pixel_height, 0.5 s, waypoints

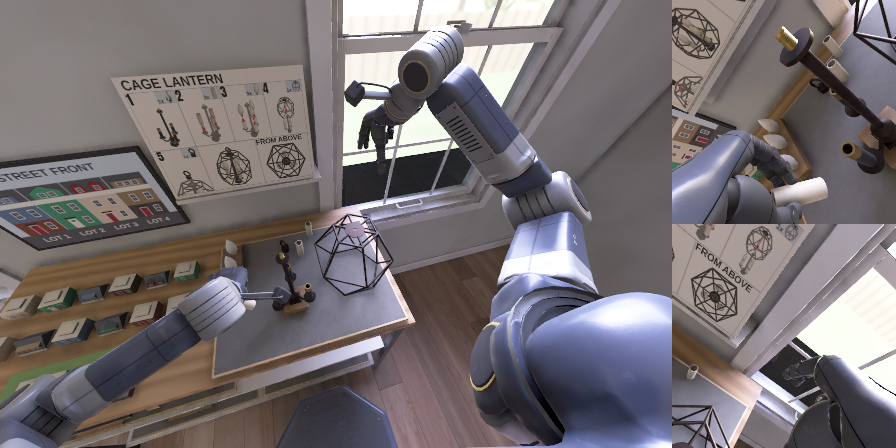R 87 288 486, 0 100 0, -28 0 96, 96, tips 15 -12 123, 24 105 124, 6 106 125, -10 40 66, -21 39 59. L -236 527 234, -23 97 -5, 22 0 -98, 18, tips 15 -29 124, 23 -61 126, 6 -63 126, -10 -42 56, -22 -41 51. Base. Camera 702, 0 74 68, 100 0 0

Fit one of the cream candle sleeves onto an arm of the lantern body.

R371155414t500500500i499500500m500500500r500500499l500500500 L252289202509590548485t501485496i499506498m500508497r499500500l501500500 B500500500
